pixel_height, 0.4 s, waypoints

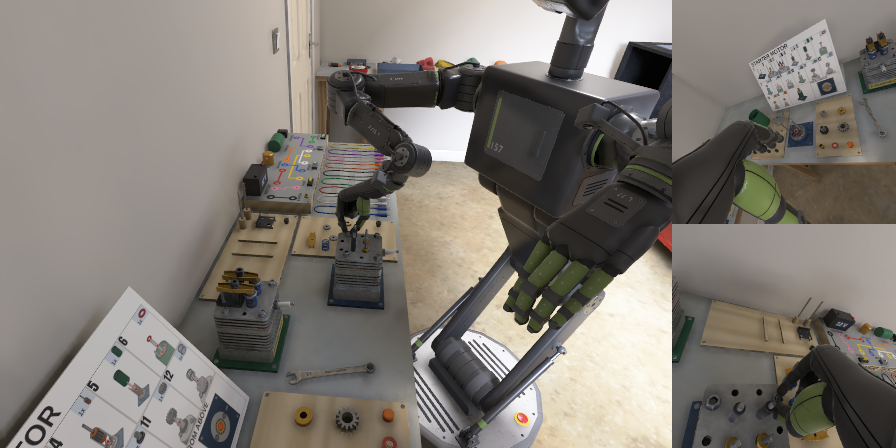R 42 517 741, -12 98 -14, -84 -2 54, 0, tips 15 36 123, 16 58 124, 7 44 69, -10 42 61, -21 40 56. L 260 313 328, 0 100 0, 90 0 43, 96, tips 15 12 123, 21 -106 124, 4 -106 125, -13 -107 122, -28 -104 102. Base. Camera 652, 1 56 83, 100 -2 0

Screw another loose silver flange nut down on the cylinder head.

R349229132501500499510t500494502i499506502m500500503r500500503l500500503 L552290339 B500500500
